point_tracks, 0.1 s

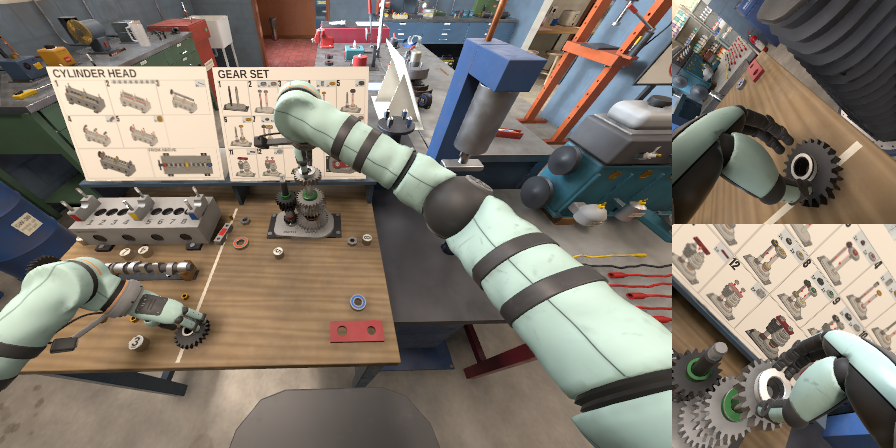R -74 -138 563, 0 66 75, -2 -75 66, 33, tips 14 15 104, 21 60 105, 6 61 105. L -323 219 479, 0 66 75, -100 2 -2, 41, tips 13 -12 105, 21 -66 106, 5 -66 106. Base. Head -1 41. Camera 548, 0 -66 -75
0: (299.8, 120.0, 0.473)
1: (304.9, 174.4, 0.546)
2: (306.2, 162.0, 0.581)
3: (0.014, 0.015, 0.104)
4: (0.021, 0.060, 0.105)
5: (0.006, 0.061, 0.105)
10: (149.2, 303.1, 0.389)
11: (169.7, 325.6, 0.479)
12: (198.6, 324.8, 0.480)
13: (0.013, -0.012, 0.105)
14: (0.021, -0.066, 0.106)
15: (0.005, -0.066, 0.106)
base: (0.000, 0.000, 0.000)
head: (-0.022, 0.720)

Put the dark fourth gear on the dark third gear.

0: (300.1, 124.7, 0.480)
1: (305.2, 176.0, 0.557)
2: (306.2, 167.1, 0.583)
3: (0.017, 0.051, 0.090)
4: (0.018, 0.043, 0.100)
5: (0.005, 0.044, 0.098)
10: (152.5, 306.0, 0.396)
11: (172.0, 327.6, 0.486)
12: (200.6, 326.7, 0.487)
14: (0.020, -0.067, 0.106)
